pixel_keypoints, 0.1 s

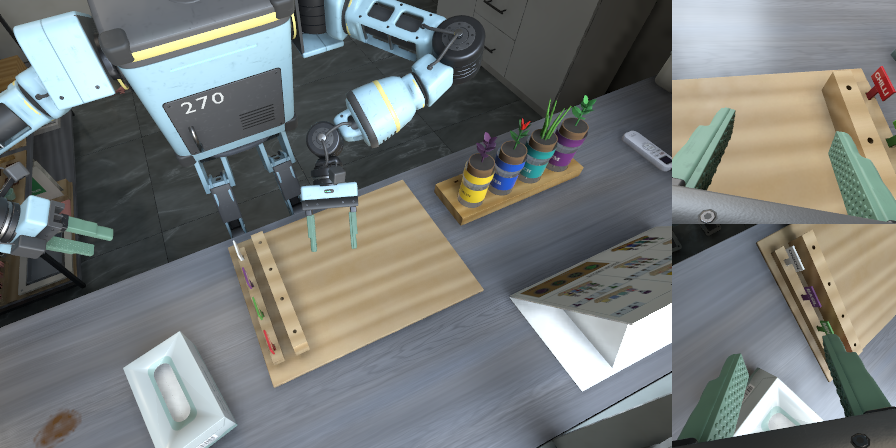R -423 31 702, 59 26 77, 78 -44 -45, 56. L -4 41 813, 8 100 3, -100 8 2, 70. Base. Camera 841, -7 -58 -81

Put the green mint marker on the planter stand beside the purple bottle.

R178498500 L493445501474533503515533498 B500500500
